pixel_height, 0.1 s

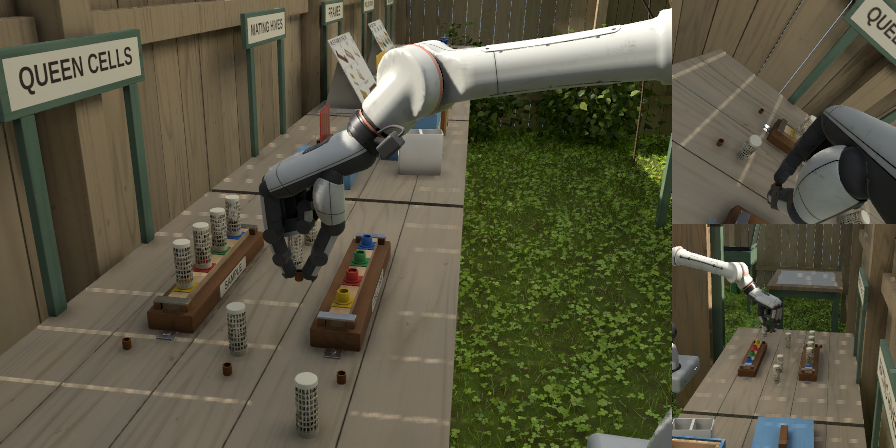R -52 361 789, -6 100 1, -98 -6 20, 0, tips 21 51 176, 23 79 178, 9 64 89, -14 60 79, -31 59 72. Camera 471, 0 36 93, 100 0 0

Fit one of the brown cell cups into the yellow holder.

R329262106500500498500t501510497i502491497m500499500r500500499l501499501
